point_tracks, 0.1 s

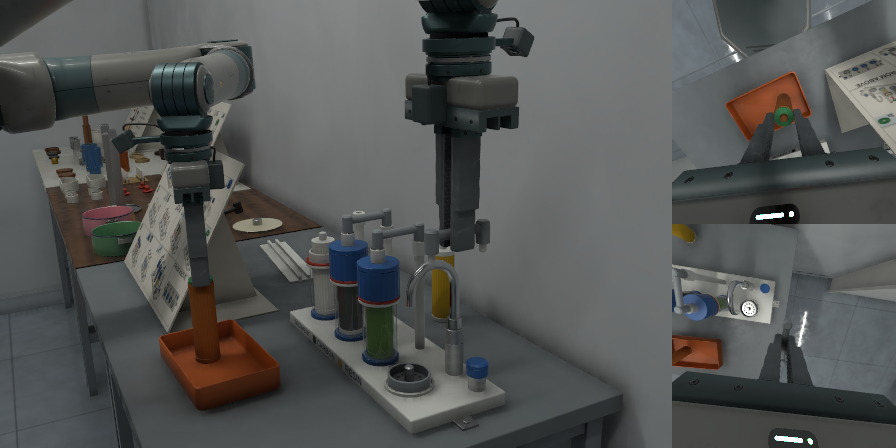R 126 13 727, 4 96 27, 44 23 -87, 10. L -195 70 995, 4 96 27, -21 -26 94, 34. Base. Camera 468, -4 -96 -27
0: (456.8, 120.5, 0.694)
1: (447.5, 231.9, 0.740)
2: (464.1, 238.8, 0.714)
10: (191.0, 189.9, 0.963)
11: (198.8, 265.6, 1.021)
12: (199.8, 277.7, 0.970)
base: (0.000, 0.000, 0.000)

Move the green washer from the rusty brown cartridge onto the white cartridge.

0: (456.7, 120.3, 0.694)
1: (450.0, 232.8, 0.735)
2: (461.3, 237.6, 0.718)
10: (190.1, 182.0, 0.960)
11: (198.1, 258.7, 1.016)
12: (199.0, 269.7, 0.969)
